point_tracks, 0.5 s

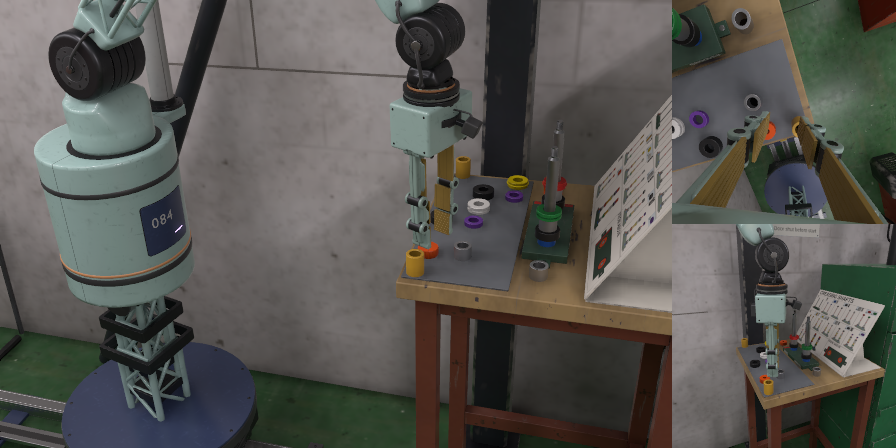R 168 5 1406, 7 87 50, -69 40 -61, 48. Base. Camera 1653, -5 -87 -49
0: (431.0, 163.4, 1.346)
1: (443.5, 217.8, 1.426)
2: (419.5, 233.6, 1.385)
base: (0.000, 0.000, 0.000)

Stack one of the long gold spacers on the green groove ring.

0: (413.9, 170.6, 1.337)
1: (426.2, 225.4, 1.417)
2: (401.5, 241.0, 1.375)
